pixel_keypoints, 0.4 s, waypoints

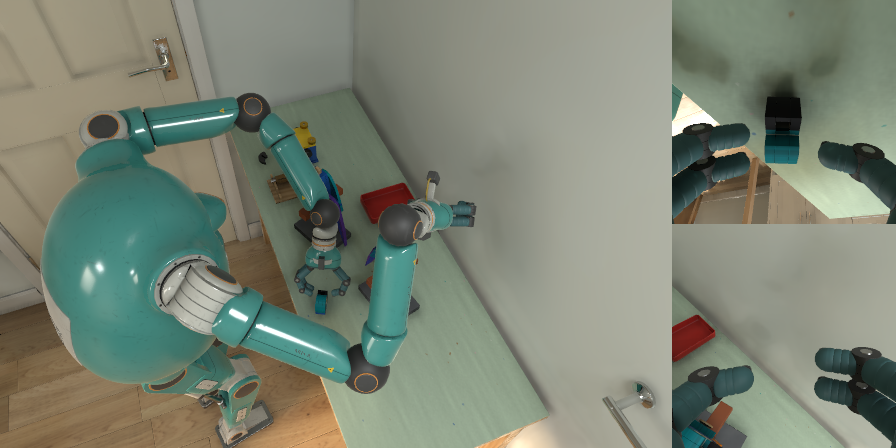R 232 -35 1075, 53 -15 83, 85 19 -50, 41, tips 0 -29 129, 12 29 130, -12 29 131. L -36 184 1367, -4 89 45, 99 9 -9, 46, tips 0 32 130, 12 -31 131, -12 -31 131. Base. Camera 1249, -1 -60 -80

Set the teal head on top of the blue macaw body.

R588486500596470501626477499t500500500i500499500m500500500 L486557505495617506474614505t500497500i500505500m500505500 B500500500
